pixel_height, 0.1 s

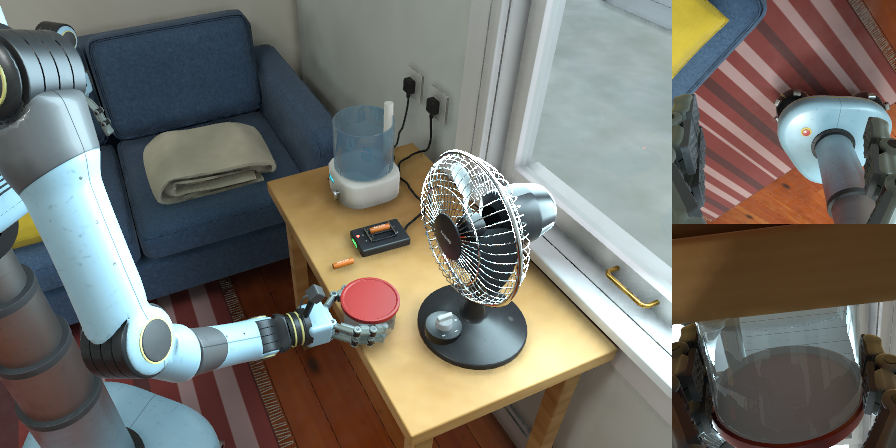R 39 856 751, 90 15 41, -40 -7 91, 98. L -630 712 1222, 0 100 0, 93 0 -38, 104. Camera 895, -2 65 76, 100 4 0

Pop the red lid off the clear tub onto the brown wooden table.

R370310034497500503472 L088129183
